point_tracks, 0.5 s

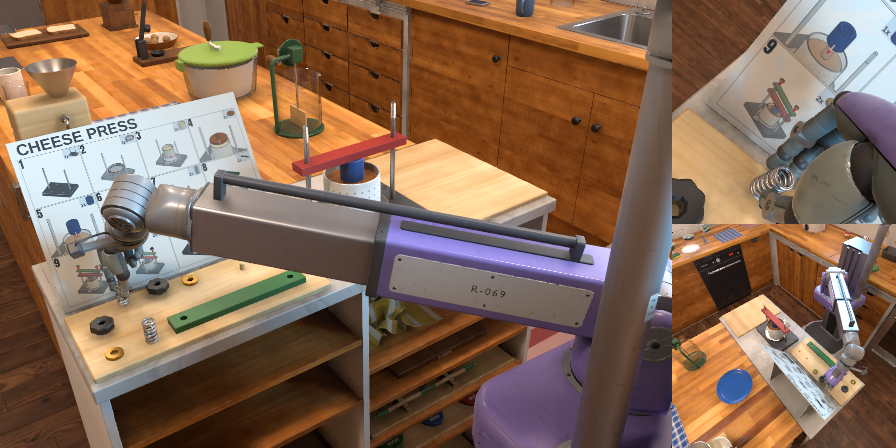R -361 105 1127, 3 87 50, -58 -39 72, 14, tips 15 33 122, 24 63 122, 6 61 123, -8 29 69, -17 31 60. Camera 698, -3 -86 -50
0: (105.2, 223.8, 1.067)
1: (123.4, 290.3, 1.115)
2: (116.4, 281.1, 1.139)
3: (0.015, 0.033, 0.122)
4: (0.024, 0.063, 0.122)
5: (0.006, 0.061, 0.123)
6: (-0.008, 0.029, 0.069)
7: (-0.017, 0.031, 0.060)

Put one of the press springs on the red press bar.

0: (122.0, 161.5, 1.041)
1: (138.2, 230.6, 1.094)
2: (134.1, 225.6, 1.108)
3: (0.016, 0.042, 0.119)
4: (0.023, 0.059, 0.122)
5: (0.005, 0.055, 0.121)
6: (-0.008, 0.028, 0.064)
7: (-0.017, 0.031, 0.058)
